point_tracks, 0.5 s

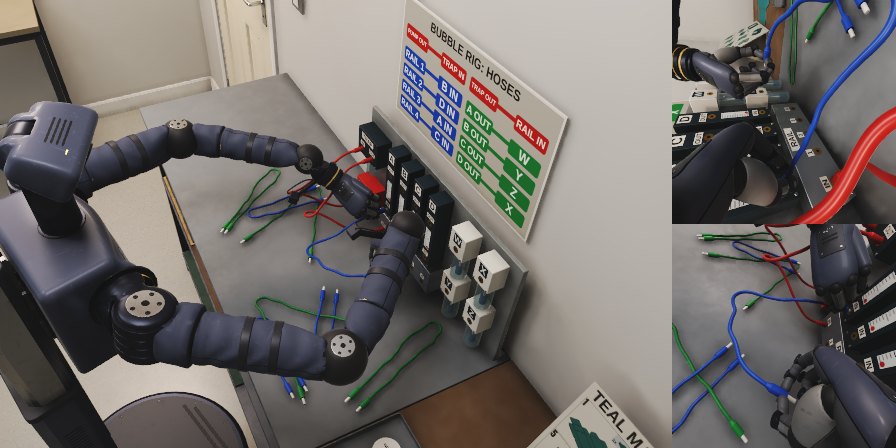R 90 126 1358, -13 87 48, -9 -49 86, 0, tips 19 36 106, 20 56 108, 7 45 63, -10 43 56, -22 42 51. L 97 -26 1488, 66 26 71, -43 -64 64, 0, tips 16 -37 124, 16 -52 126, 6 -44 69, -10 -40 61, -21 -39 56. Base. Camera 1157, 0 -71 -71
0: (383.1, 232.8, 1.301)
1: (374.7, 280.0, 1.350)
2: (373.4, 275.0, 1.367)
3: (0.019, 0.036, 0.106)
4: (0.020, 0.056, 0.108)
5: (0.007, 0.045, 0.063)
6: (-0.010, 0.043, 0.056)
7: (-0.022, 0.042, 0.051)
10: (342.4, 198.7, 1.403)
11: (371.4, 210.1, 1.494)
12: (375.1, 215.1, 1.482)
13: (0.016, -0.037, 0.124)
14: (0.016, -0.052, 0.126)
15: (0.006, -0.044, 0.069)
16: (-0.010, -0.040, 0.061)
17: (-0.021, -0.039, 0.056)
base: (0.000, 0.000, 0.000)

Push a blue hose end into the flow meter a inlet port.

0: (383.4, 232.8, 1.301)
1: (375.0, 280.0, 1.350)
2: (373.7, 275.0, 1.368)
3: (0.020, 0.050, 0.098)
4: (0.022, 0.041, 0.097)
6: (-0.011, 0.043, 0.056)
10: (345.0, 197.2, 1.406)
11: (373.9, 208.5, 1.497)
12: (377.6, 213.5, 1.485)
13: (0.021, -0.077, 0.102)
14: (0.025, -0.012, 0.100)
15: (0.006, -0.044, 0.064)
16: (-0.010, -0.041, 0.058)
17: (-0.021, -0.041, 0.052)
